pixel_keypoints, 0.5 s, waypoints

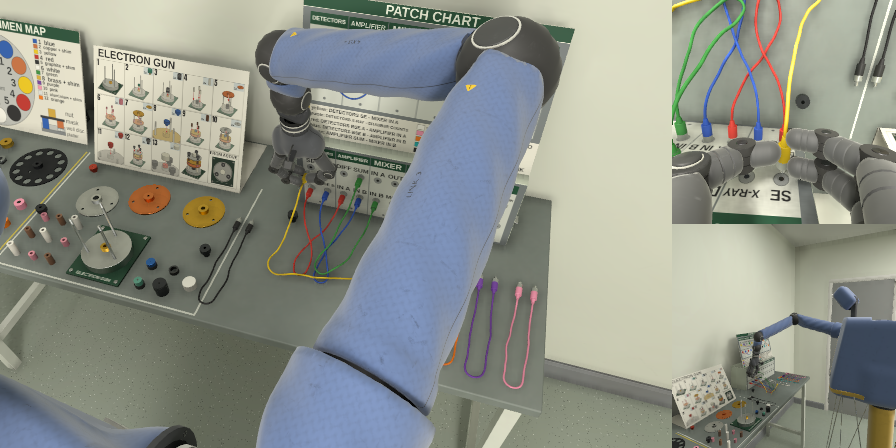R -71 -102 1235, 5 53 85, -96 -20 18, 5, tips 0 -15 159, 15 11 161, -15 14 161. Base. Camera 1843, 0 -66 -75

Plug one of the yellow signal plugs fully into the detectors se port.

R465373507473427506466424505t500505497i500496498m500494497 B500500500
